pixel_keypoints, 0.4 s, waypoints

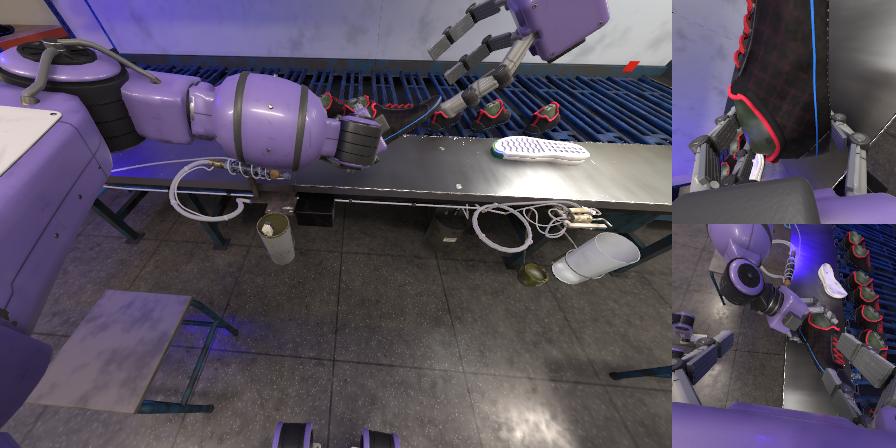R 169 -217 358, -64 31 70, 19 -82 53, 128. L 66 -227 582, 14 -39 91, 54 80 26, 100. Camera 424, 0 -64 -77

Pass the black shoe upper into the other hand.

R670189700614332679598276659 L541387517544397516532334477
